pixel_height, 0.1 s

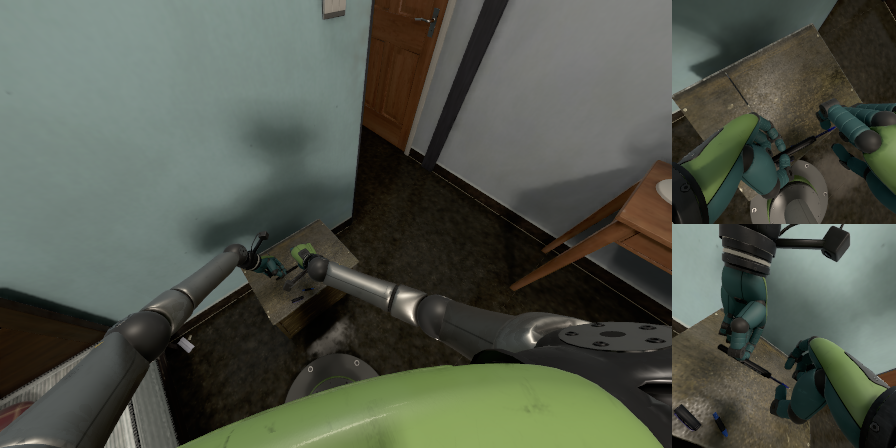R -135 788 388, -7 98 18, -59 -19 79, 15, tips 17 26 106, 17 68 108, 7 44 74, -10 40 66, -22 40 59. L -190 818 350, 72 58 -38, 19 -69 -70, 0, tips 17 -36 106, 19 -56 107, 6 -45 62, -10 -43 56, -22 -42 51. Camera 949, 0 81 59, 100 0 0

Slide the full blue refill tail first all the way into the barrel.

R307256189499501500501t500500501i500500500m500500500r500500499l500500500 L285274138500501498501t500495498i501506496m500500500r500500500l500500500
